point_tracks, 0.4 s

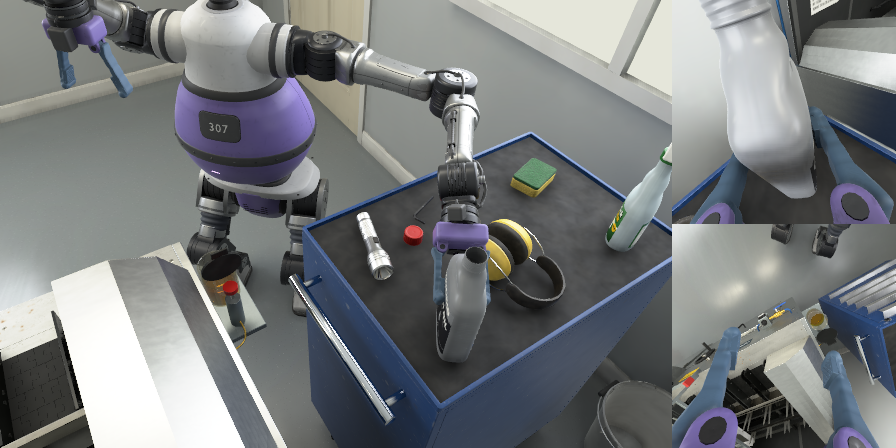R -432 -251 906, -1 69 72, 97 18 -16, 100. L 206 117 825, -7 92 -38, -100 -6 5, 55. Camera 1746, 1 -69 -72
0: (70.5, 17.8, 0.819)
1: (65.7, 78.9, 0.915)
2: (125.3, 88.0, 0.896)
10: (458.8, 226.8, 0.870)
11: (437.4, 293.1, 0.827)
12: (483.7, 296.0, 0.823)

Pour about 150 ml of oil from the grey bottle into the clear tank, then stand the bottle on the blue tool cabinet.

0: (70.4, 17.5, 0.819)
1: (65.6, 78.6, 0.916)
2: (125.2, 87.7, 0.897)
10: (457.6, 229.5, 0.876)
11: (439.2, 295.6, 0.832)
12: (479.7, 298.2, 0.829)
